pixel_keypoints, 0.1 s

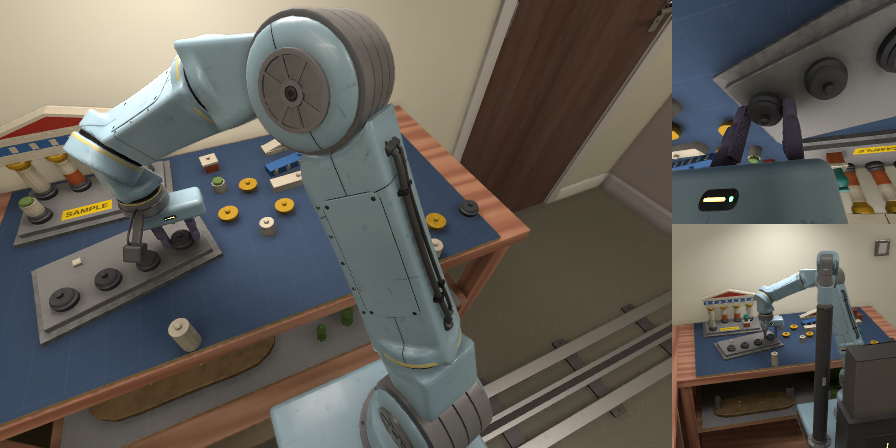R -293 28 571, 0 66 75, -92 29 -25, 37. Base. Camera 505, 0 -66 -75

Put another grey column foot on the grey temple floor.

R306452510349520506322532512
